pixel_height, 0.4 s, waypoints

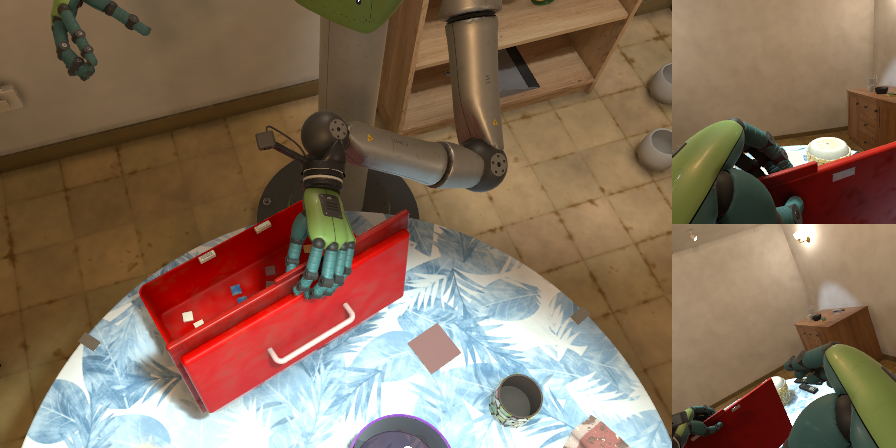R -292 782 713, 75 37 -56, -47 -30 -83, 96, tips 15 -12 123, 21 106 124, 4 106 125, -13 107 122, -28 104 102. L -24 936 411, -36 69 -62, -42 47 77, 25, tips 16 -30 122, 21 -67 123, 4 -73 124, -12 -73 122, -27 -75 109. Camera 1310, 3 88 48, 100 -4 0

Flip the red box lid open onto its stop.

R116044528 L325323371517496514518t499512503i500491502m500498501r500497500l500497500
